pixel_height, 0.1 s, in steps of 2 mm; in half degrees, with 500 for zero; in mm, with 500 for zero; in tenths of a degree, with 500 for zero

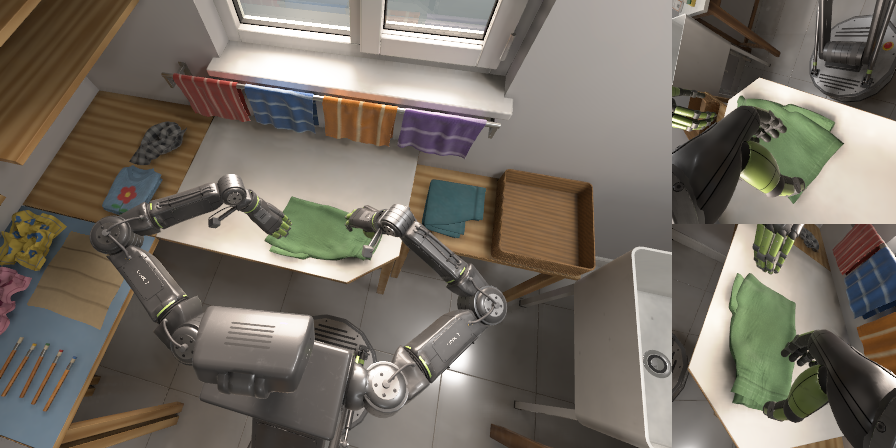R 17 953 365, 5 100 -4, -79 7 61, 71, tips 15 4 124, 21 89 125, 4 90 125, -12 90 122, -27 91 109. L -272 960 411, -6 93 36, -71 -29 64, 71, tips 15 -4 125, 21 -90 125, 4 -90 126, -12 -90 122, -27 -90 109. Base. Camera 1887, -6 92 39, 100 7 0

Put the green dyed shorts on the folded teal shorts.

R358224465501496501501t500499500i500500500m500501500r500501500l500501500 L277225462493493498501t500500500i500500500m500499500r500499500l500498499 B500500500
